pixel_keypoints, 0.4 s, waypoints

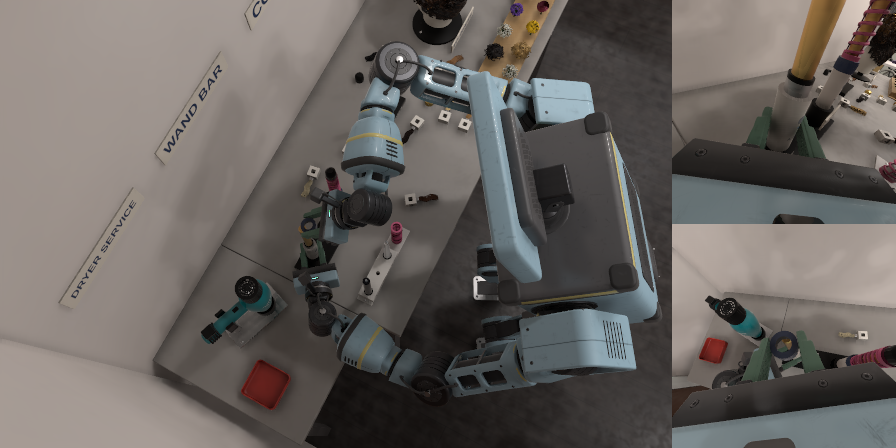R -63 3 1499, -64 18 75, 9 -95 30, 36. L -65 60 1710, -15 -83 53, 98 -21 -4, 33. Base. Camera 1719, -9 -31 -95

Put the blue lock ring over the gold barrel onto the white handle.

R498492523465521523467492521 L481593500482530500467535500 B500500500
